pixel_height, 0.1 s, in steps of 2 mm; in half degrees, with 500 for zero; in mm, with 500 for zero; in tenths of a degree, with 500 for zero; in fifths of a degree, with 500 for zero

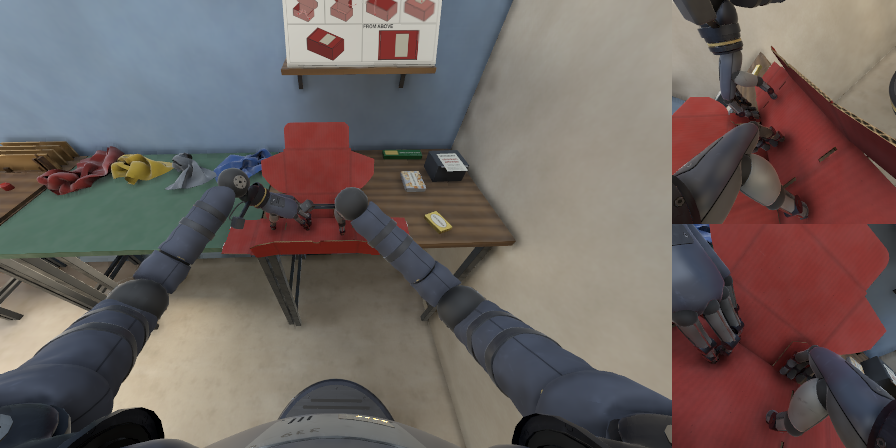R 18 528 475, 0 100 6, -2 -6 100, 56, tips 15 11 124, 21 81 126, 4 82 125, -12 84 121, -27 86 109. L -146 540 468, 1 98 19, -100 2 -2, 93, tips 15 8 124, 21 -101 126, 4 -101 125, -13 -101 122, -28 -101 104. Base. Head 1 49. Camera 1426, 0 75 66, 100 0 0

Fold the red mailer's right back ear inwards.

R341221448500500500501t499501501i500502499m500500500r500499500l500500500 L290230433498501501485t503484503i502514502m500501500r501500500l500500500 B500500500 E499500
